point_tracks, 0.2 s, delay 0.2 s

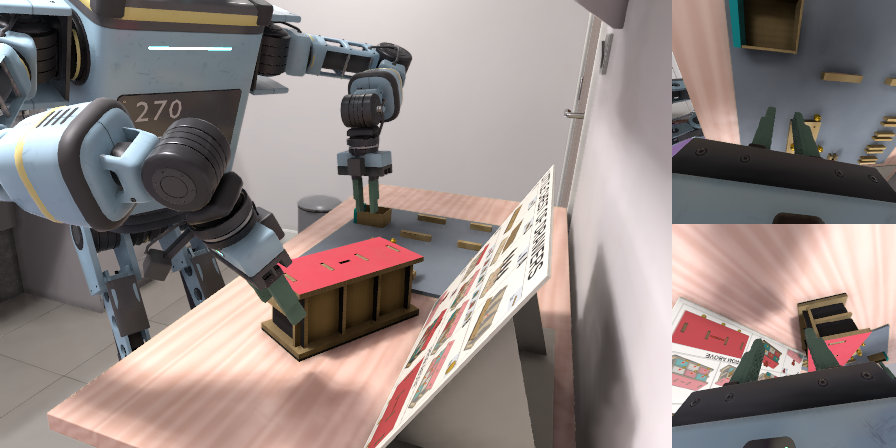R -69 93 633, 37 73 58, -61 -28 74, 57. L 68 -39 1156, 7 96 27, 84 9 -54, 24. Base. Camera 426, 3 -94 -33
0: (230.3, 228.4, 0.563)
1: (296.0, 313.0, 0.604)
2: (262.1, 288.2, 0.661)
10: (362.7, 151.3, 1.124)
11: (374.7, 206.2, 1.144)
12: (357.2, 204.8, 1.168)
base: (0.000, 0.000, 0.000)

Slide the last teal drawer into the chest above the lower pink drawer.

0: (230.2, 228.5, 0.563)
1: (295.9, 313.1, 0.604)
2: (261.9, 288.3, 0.661)
10: (362.7, 145.9, 1.211)
11: (369.7, 197.0, 1.240)
12: (352.7, 194.5, 1.259)
